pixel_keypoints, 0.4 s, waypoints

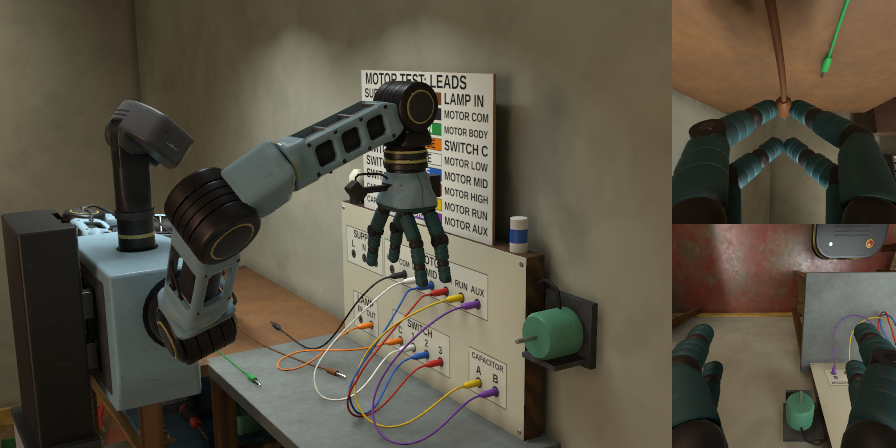R 99 57 1220, 3 98 20, -46 -17 87, 112, tips 19 -66 131, 19 66 131, -19 66 131, -19 -66 131. L -345 125 2254, -26 50 83, -93 10 -36, 8, tips 18 12 131, 19 -12 130, -19 -8 129, -19 7 129. Base. Camera 691, -3 -98 -20

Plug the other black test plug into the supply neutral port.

R568433500i500500500m500500500r500500500 L354549537345581536351579535t500493497i500510496m500505498r500495498 B500500500
